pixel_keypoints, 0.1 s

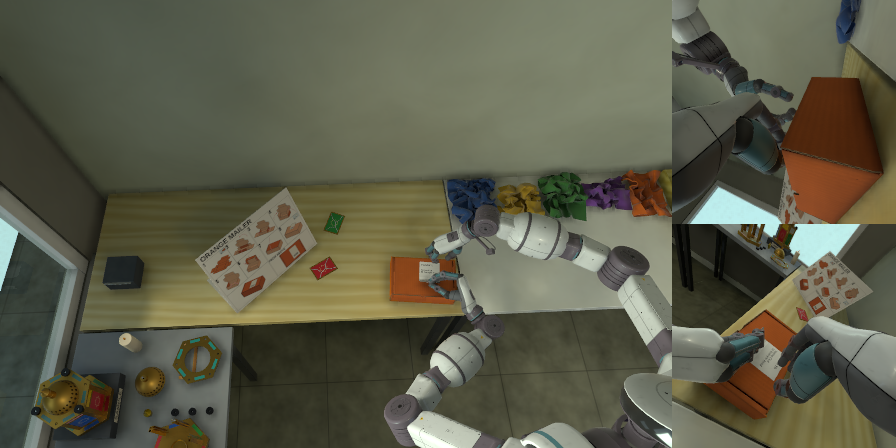R 397 126 1797, 1 49 87, -100 8 -3, 24, tips 21 36 153, 30 81 155, 6 80 154. L 362 211 1777, -89 -18 43, -13 98 13, 0, tips 22 -44 153, 29 -61 154, 6 -60 154. Base. Camera 2578, -1 -47 -88

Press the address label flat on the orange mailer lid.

R602534503604554504590556503t499500500i500500500m500500500 L629595500t499495499i500503499m500503498 B500500500
